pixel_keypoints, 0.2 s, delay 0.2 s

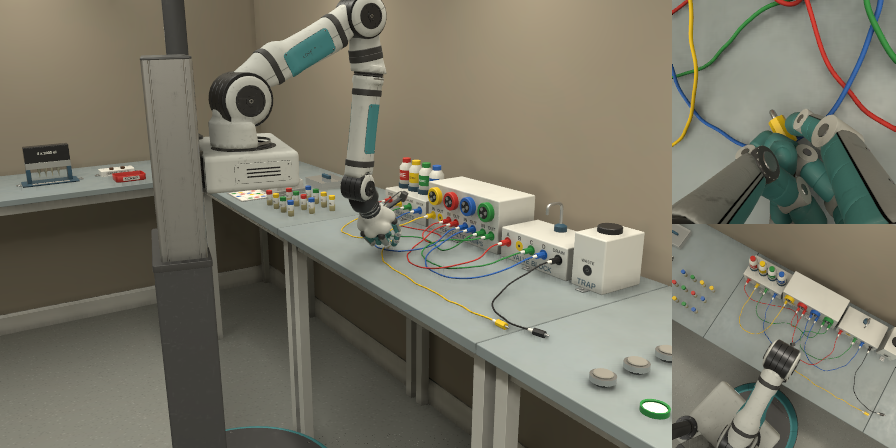R 144 51 1837, 36 58 73, -38 81 -45, 18, tips 0 30 95, 14 -4 150, -2 -7 133, 7 -11 113, -13 -4 149. Base. Camera 578, -3 -96 -27

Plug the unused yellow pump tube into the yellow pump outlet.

R541489497554516500549537497t500498505i497500498m499498498r503498493l503500498 B500500500
